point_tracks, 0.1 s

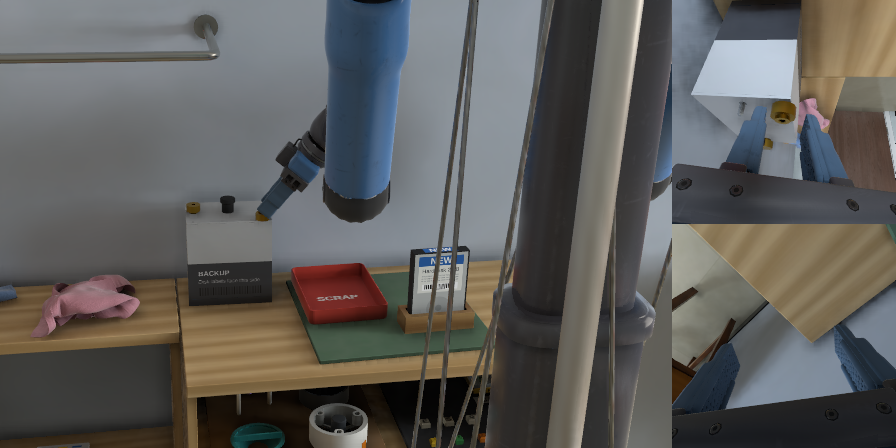R 445 -63 1836, -3 88 46, -93 -20 31, 94. L -121 -35 1752, -63 70 34, -9 37 -93, 35. Base. Camera 813, 3 -93 -37
0: (579.9, 130.9, 1.780)
1: (601.0, 195.6, 1.818)
2: (540.5, 184.3, 1.854)
10: (309.6, 155.7, 1.712)
11: (265.7, 209.0, 1.726)
12: (270.4, 198.4, 1.778)
base: (0.000, 0.000, 0.000)

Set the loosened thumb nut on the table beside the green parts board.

0: (579.8, 130.9, 1.780)
1: (601.0, 195.6, 1.818)
2: (540.4, 184.3, 1.854)
10: (305.6, 160.4, 1.716)
11: (261.9, 213.5, 1.730)
12: (266.8, 202.8, 1.782)
